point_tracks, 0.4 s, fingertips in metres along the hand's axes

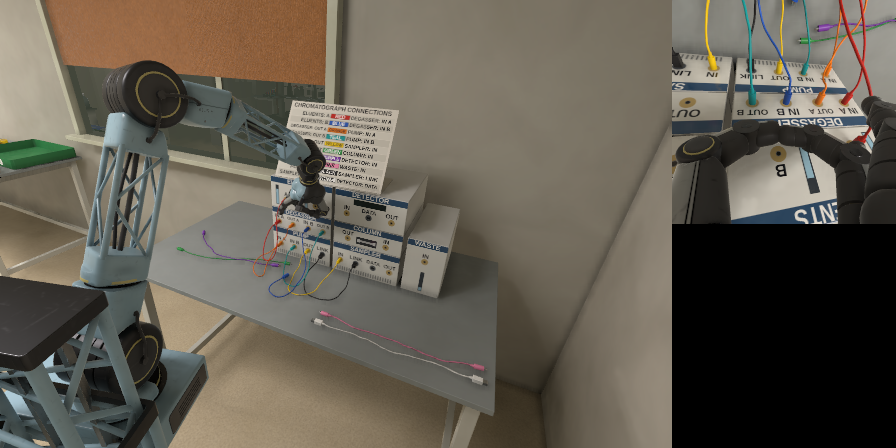R -102 -40 1222, -8 57 82, -93 -33 14, 0, tips 0 -14 160, 30 95 176, 0 3 156, -30 95 176. Base. Camera 774, 4 -89 -45
0: (307.5, 190.7, 1.124)
1: (309.7, 213.0, 1.221)
2: (304.7, 211.2, 1.224)
3 thumb: (0.000, -0.014, 0.160)
4 index: (0.030, 0.095, 0.176)
5 middle: (0.000, 0.003, 0.156)
6 ring: (-0.030, 0.095, 0.176)
base: (0.000, 0.000, 0.000)

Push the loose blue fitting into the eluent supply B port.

0: (305.6, 191.9, 1.115)
1: (308.1, 214.1, 1.212)
2: (303.1, 212.3, 1.214)
3 thumb: (0.000, 0.002, 0.149)
4 index: (0.030, 0.099, 0.175)
5 middle: (0.000, -0.013, 0.146)
6 ring: (-0.030, 0.099, 0.174)
